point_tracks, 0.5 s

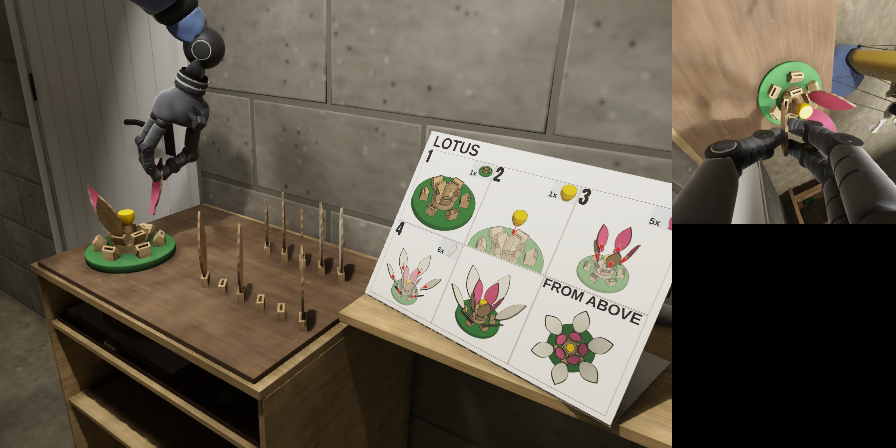R -359 -112 1116, -43 83 36, -73 -8 -68, 0, tips 0 -10 176, 15 11 177, -15 10 177. Base. Camera 511, 1 -92 -38
0: (178.6, 115.5, 1.073)
1: (164.3, 169.1, 1.123)
2: (155.1, 167.7, 1.109)
3: (0.000, -0.010, 0.176)
4: (0.015, 0.011, 0.177)
5: (-0.015, 0.010, 0.177)
base: (0.000, 0.000, 0.000)

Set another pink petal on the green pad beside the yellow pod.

0: (174.4, 125.2, 1.084)
1: (157.6, 177.1, 1.132)
2: (148.5, 175.5, 1.118)
3: (0.000, 0.005, 0.169)
4: (0.015, -0.002, 0.172)
5: (-0.015, -0.003, 0.172)
base: (0.000, 0.000, 0.001)
